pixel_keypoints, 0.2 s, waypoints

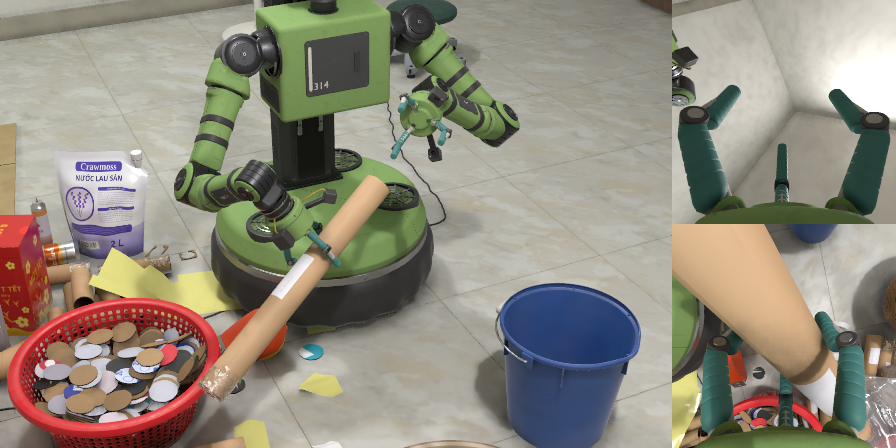R -25 72 1899, 56 67 49, 58 11 -81, 79. L 147 -170 1839, -25 48 -84, 96 22 -16, 102. Camera 1437, -2 -85 -52

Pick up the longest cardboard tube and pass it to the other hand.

R458467487493516482514523481 L585321493603353487543335491
